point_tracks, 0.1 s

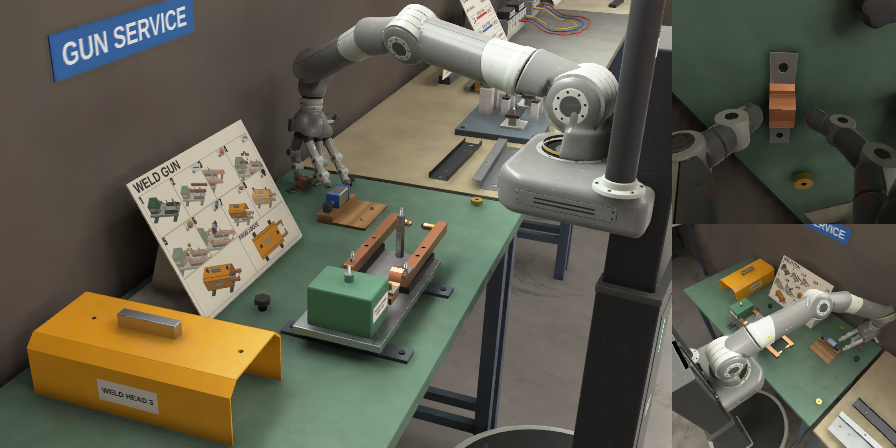R -77 -128 2197, -7 95 30, 64 27 -72, 39, tips 0 -32 176, 30 124 157, 0 30 178, -30 123 158. Base. Camera 851, 0 -91 -42
0: (308.4, 128.9, 2.161)
1: (298.6, 171.6, 2.218)
2: (312.4, 176.8, 2.176)
3: (0.000, -0.032, 0.176)
4: (0.030, 0.124, 0.157)
5: (0.000, 0.030, 0.178)
6: (-0.030, 0.123, 0.158)
base: (0.000, 0.000, 0.000)

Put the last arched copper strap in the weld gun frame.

0: (308.2, 129.1, 2.161)
1: (299.0, 171.9, 2.216)
2: (311.6, 176.7, 2.177)
3: (0.000, -0.027, 0.176)
5: (0.000, 0.026, 0.178)
6: (-0.030, 0.126, 0.156)
